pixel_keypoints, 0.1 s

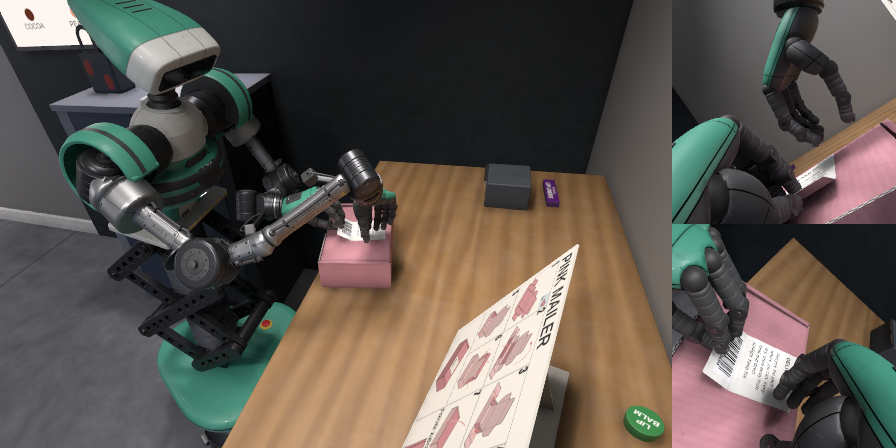R 71 14 907, 8 83 55, 29 -55 78, 31, tips 15 24 124, 21 70 125, 4 70 125, -12 71 122, -27 73 109. L 6 0 976, 80 52 29, -59 63 50, 0, tips 15 -39 125, 21 -50 124, 3 -50 125, -13 -49 121, -28 -49 109. Base. Camera 649, -9 -82 -57

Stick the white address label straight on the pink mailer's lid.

R529433514t500500500l500500500 L459457500499502500504494500t500493498i500503499m500501500r500502499l500499500 B500500500
